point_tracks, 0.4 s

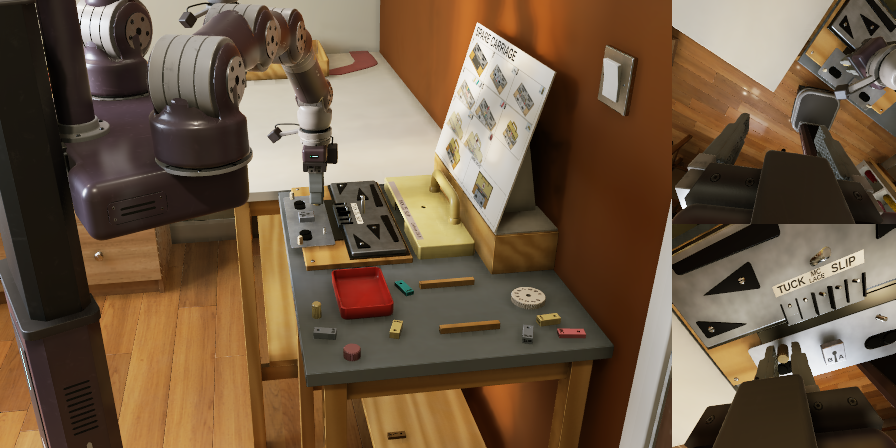R -41 -62 1576, 1 89 45, -4 45 -89, 22. L -228 -313 1552, 1 90 44, 52 37 -77, 94. Base. Camera 688, -1 -90 -45
0: (314.5, 141.7, 1.522)
1: (316.6, 190.2, 1.594)
2: (315.4, 198.2, 1.557)
10: (223.7, 18.6, 1.499)
11: (239.4, 82.1, 1.508)
12: (217.6, 70.4, 1.596)
base: (0.000, 0.000, 0.000)

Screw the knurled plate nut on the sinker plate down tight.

0: (314.4, 141.5, 1.522)
1: (308.9, 191.3, 1.589)
2: (322.9, 196.6, 1.563)
10: (223.6, 18.6, 1.498)
11: (239.3, 82.1, 1.508)
12: (217.5, 70.4, 1.596)
